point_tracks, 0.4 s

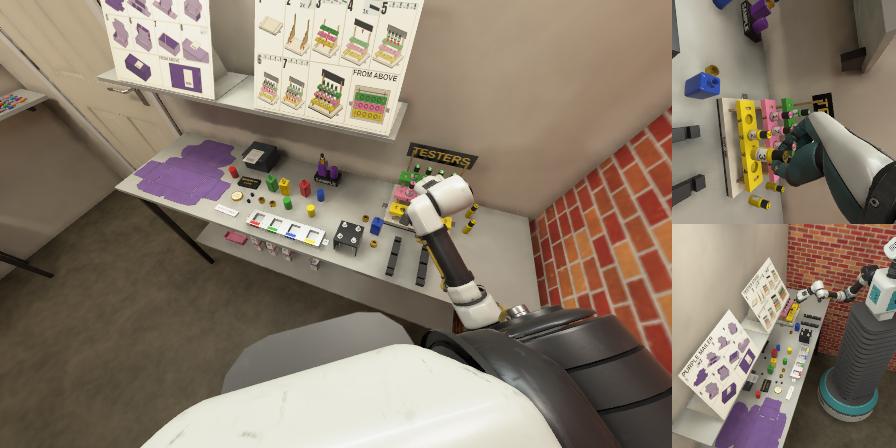R 288 -62 688, 48 36 80, -32 -78 54, 7, tips 16 30 124, 16 59 126, 7 45 63, -10 43 56, -22 42 50. Base. Head -14 55. Camera 711, 0 -57 -82
0: (422.1, 183.4, 0.592)
1: (431.0, 206.2, 0.681)
2: (426.2, 199.8, 0.695)
3: (0.016, 0.030, 0.124)
4: (0.016, 0.059, 0.126)
5: (0.007, 0.045, 0.063)
6: (-0.010, 0.043, 0.056)
7: (-0.022, 0.042, 0.050)
base: (0.000, 0.000, 0.000)
head: (-0.245, 0.961)

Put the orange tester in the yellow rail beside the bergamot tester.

0: (421.8, 183.3, 0.592)
1: (430.2, 205.3, 0.683)
2: (426.6, 200.6, 0.694)
3: (0.017, 0.039, 0.122)
4: (0.017, 0.050, 0.123)
5: (0.006, 0.044, 0.063)
6: (-0.010, 0.043, 0.055)
7: (-0.021, 0.041, 0.051)
base: (-0.012, -0.019, 0.014)
